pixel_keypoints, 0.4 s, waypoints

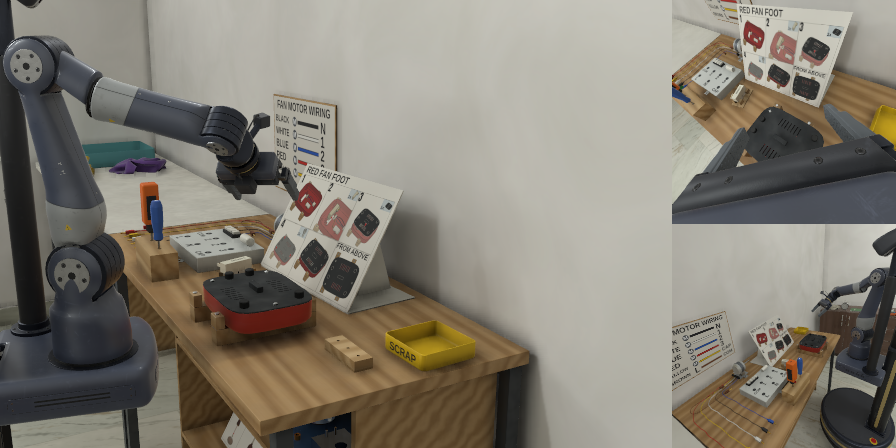R -139 -61 1477, 24 45 86, 96 2 -28, 110. Base. Camera 617, 0 -97 -25

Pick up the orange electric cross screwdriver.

R428386550403449528465436560 B500500500
